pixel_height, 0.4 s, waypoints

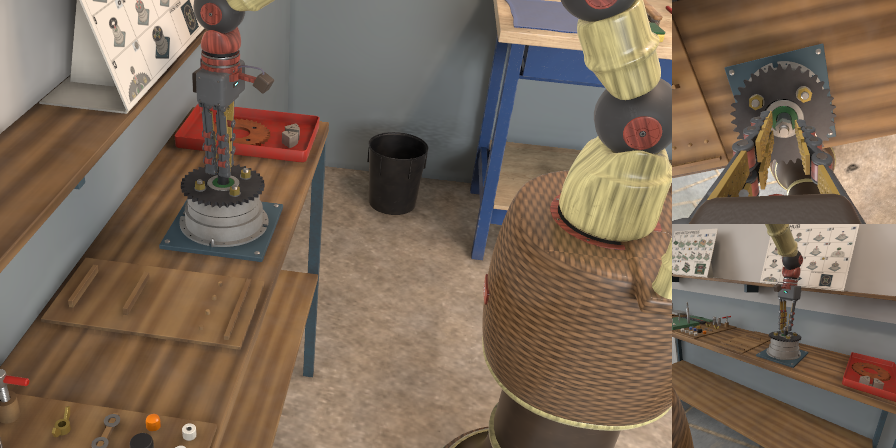R -167 654 1210, -1 100 0, 32 0 95, 27. Base. Camera 800, 3 54 84, 100 -6 0

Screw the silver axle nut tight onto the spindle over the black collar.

R222159145500397500500 B500500500
